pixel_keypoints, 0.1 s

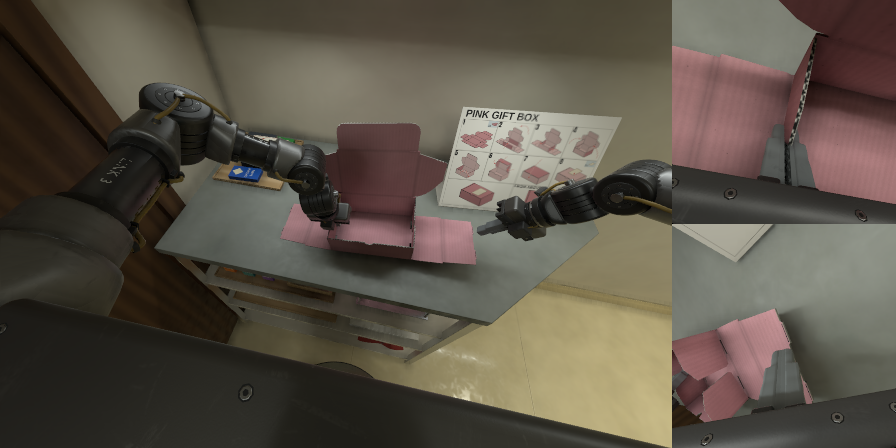R 397 17 675, -43 30 85, 80 55 22, 0. L 2 -6 768, 20 26 94, 97 9 -23, 2. Base. Head 11 54. Camera 650, 0 -58 -81

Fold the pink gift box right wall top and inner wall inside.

R700488519647507507653514514 L488477503501495503497495500 B500500500 E499500
